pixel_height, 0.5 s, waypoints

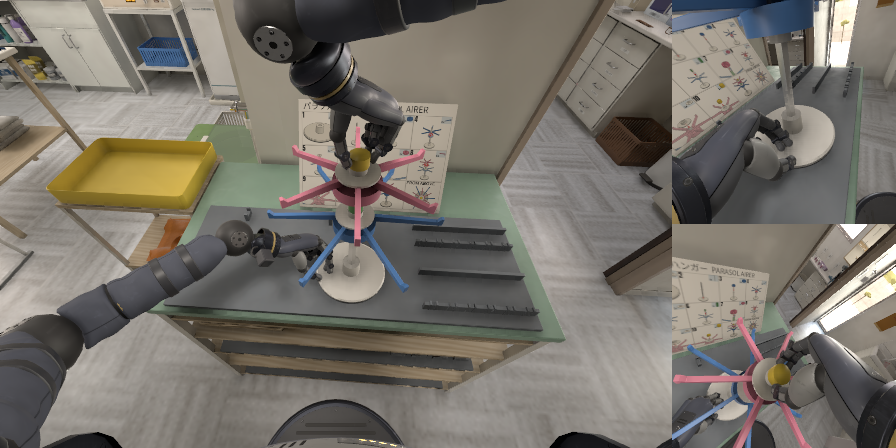R 36 261 346, 0 100 1, 87 0 50, 27, tips 15 24 124, 24 67 126, 6 66 125, -10 42 56, -22 42 51. L -31 588 332, 44 85 -28, -74 18 -65, 13, tips 16 -31 124, 23 -59 125, 6 -59 124, -10 -41 61, -22 -40 55. Base. Head 0 51. Camera 628, 0 78 63, 100 0 0

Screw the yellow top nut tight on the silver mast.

R357155367500500500515t500496500i500508499m500510499r500498506l500498505 L322271036500500500487t500495498i500500499m500502500r500500500l500501500 B500500500
